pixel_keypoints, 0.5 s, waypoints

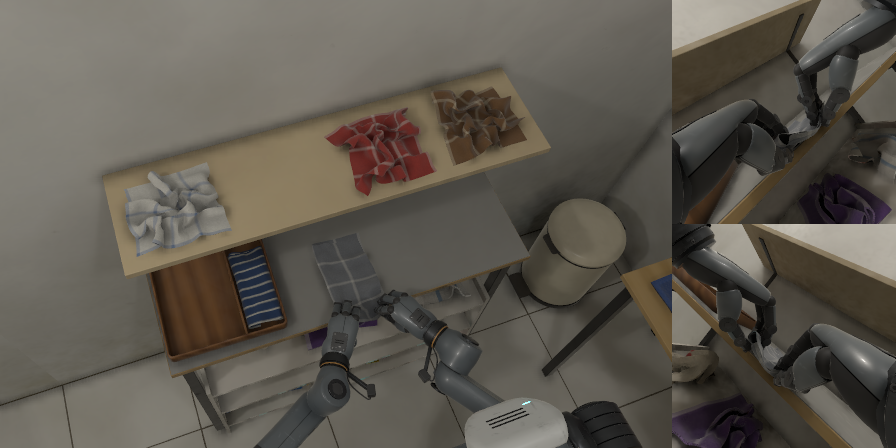R 109 204 1585, -52 -4 86, -53 -76 -36, 0, tips 16 37 125, 24 51 125, 6 52 126, -13 48 121. L 34 222 1576, 9 -21 97, -14 97 22, 5, tips 18 -39 121, 25 -61 124, 6 -62 124, -14 -58 121. Base. Camera 1501, 3 -48 -88

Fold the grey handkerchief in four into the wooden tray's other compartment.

R576637496t503526490i499485494m500491495r500500500 L511666496514643495514632496t500498500i500502500m500501500r500500500 B500500500
